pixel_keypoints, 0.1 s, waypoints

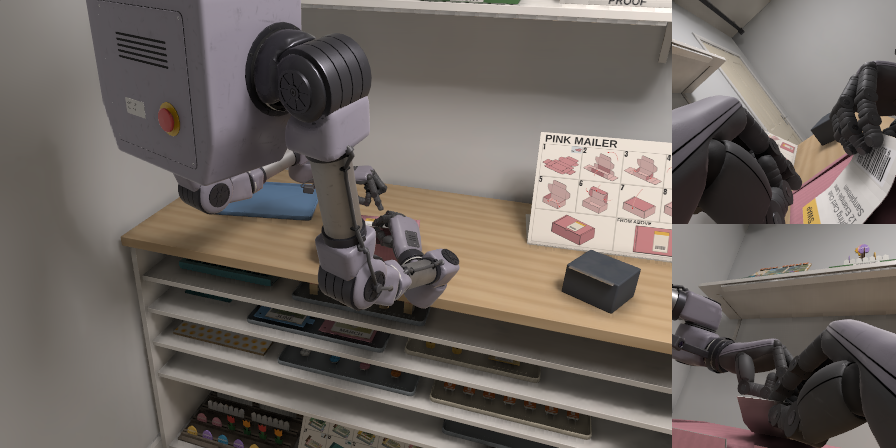R 100 8 1411, -47 -11 88, 18 -98 -3, 0, tips 15 41 123, 21 52 125, 5 53 125, -12 57 121, -29 54 109. L 110 -47 1482, 62 76 18, -73 49 47, 0, tips 21 -44 80, 20 -47 124, 5 -44 74, -11 -40 66, -27 -38 59. Base. Camera 1593, 1 -90 -44

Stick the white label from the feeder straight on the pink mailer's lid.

R569511499540510500541497500t502508498i500494498m500496498r500501500l500501500 L514441513539498513545492513t500500500i500499501m500500500r500500500l500500500 B500500500
